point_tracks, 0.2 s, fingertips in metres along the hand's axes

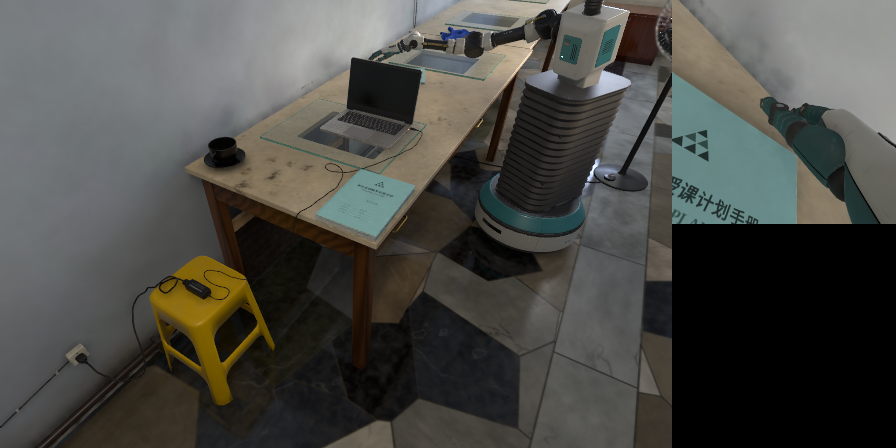R 251 -875 2233, -33 69 65, -93 -36 -10, 17, tips 69 88 87, 30 116 117, 6 124 124, -19 116 119, -43 99 102. Base. Camera 1579, -2 -76 -65
0: (389.0, 45.1, 2.156)
1: (383.0, 67.4, 2.235)
2: (376.9, 64.7, 2.232)
3 thumb: (0.069, 0.088, 0.087)
4 index: (0.030, 0.116, 0.117)
5 middle: (0.006, 0.124, 0.124)
6 ring: (-0.019, 0.116, 0.119)
7 little: (-0.043, 0.099, 0.102)
base: (0.000, 0.000, 0.000)

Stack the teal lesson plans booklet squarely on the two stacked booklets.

0: (387.4, 46.3, 2.154)
1: (381.0, 68.3, 2.234)
2: (374.9, 65.6, 2.230)
6 ring: (-0.019, 0.117, 0.119)
7 little: (-0.043, 0.099, 0.103)
